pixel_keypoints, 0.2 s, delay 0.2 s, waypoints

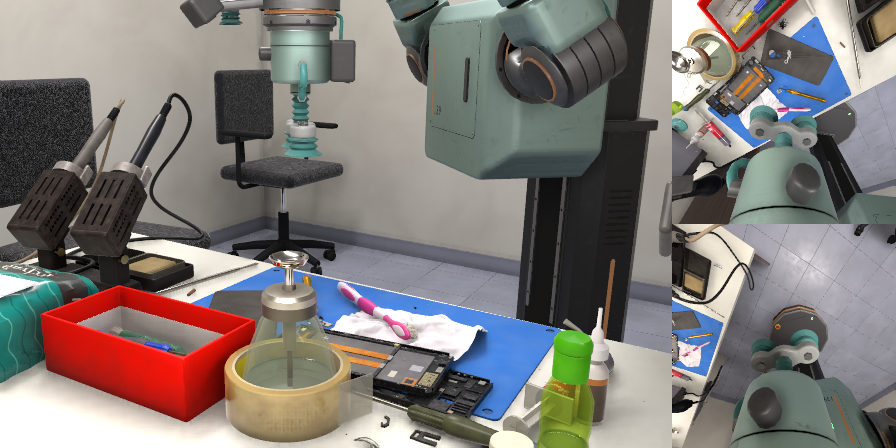R -155 -295 971, -1 97 25, -20 -24 95, 40. L -32 -67 598, 0 97 25, -14 -25 96, 40. Camera 256, 1 -97 -25

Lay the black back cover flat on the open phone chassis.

R392106500 L398278528404463527398486529
